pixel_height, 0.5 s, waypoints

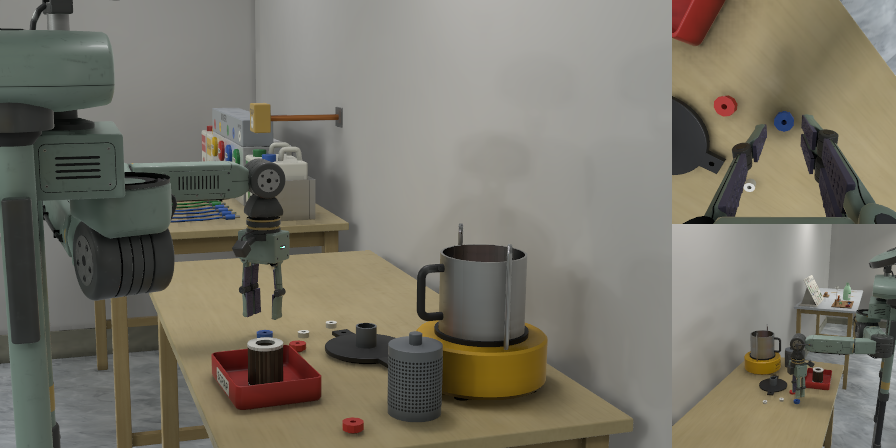R -134 493 1766, 0 100 0, -87 0 50, 44. Base. Camera 557, 0 19 98, 100 0 0

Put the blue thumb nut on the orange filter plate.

R263328022500501500500 B500500500
